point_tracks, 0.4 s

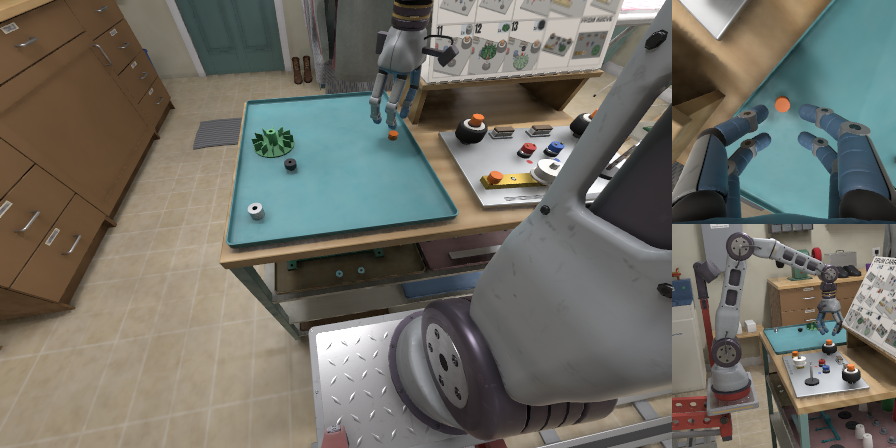R 121 -239 489, 1 58 81, -59 66 -47, 33, tips 19 -24 147, 18 24 147, -18 24 147, -18 -24 146. Base. Camera 317, 0 -58 -81
0: (403.6, 46.2, 0.392)
1: (395.8, 108.4, 0.502)
2: (384.4, 118.8, 0.477)
3: (0.019, -0.024, 0.147)
4: (0.018, 0.024, 0.147)
5: (-0.018, 0.024, 0.147)
6: (-0.018, -0.024, 0.146)
base: (0.000, 0.000, 0.000)

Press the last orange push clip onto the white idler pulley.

0: (401.2, 52.8, 0.401)
1: (394.2, 112.4, 0.511)
2: (382.8, 123.0, 0.486)
4: (0.018, 0.025, 0.147)
5: (-0.018, 0.024, 0.146)
